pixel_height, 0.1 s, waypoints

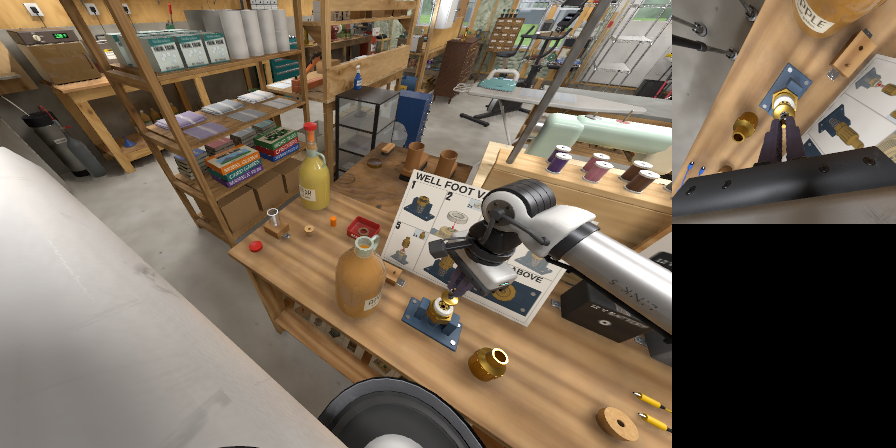R 255 427 244, 0 100 -1, -27 0 96, 7. Base. Camera 610, 0 70 72, 100 0 0

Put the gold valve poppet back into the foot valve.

R453291164499500500493 B500500500
